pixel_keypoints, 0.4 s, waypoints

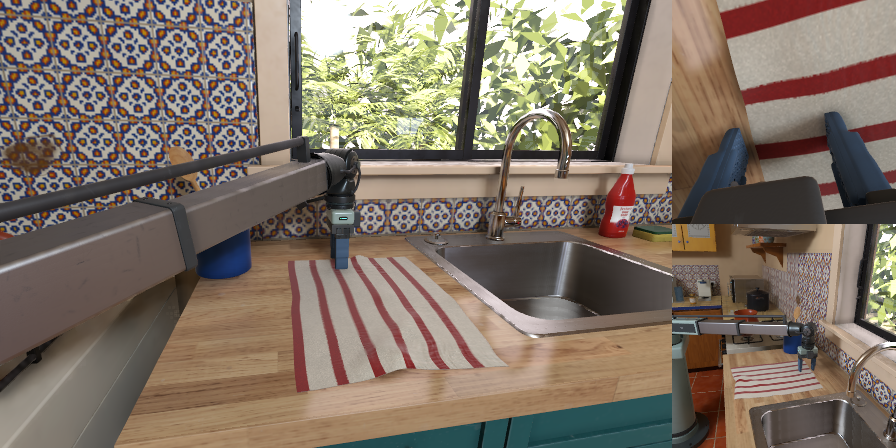R 7 80 772, -1 97 25, 15 25 -96, 61. Camera 292, 2 -96 -26

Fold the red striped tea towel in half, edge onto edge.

R504478487501549463504559513
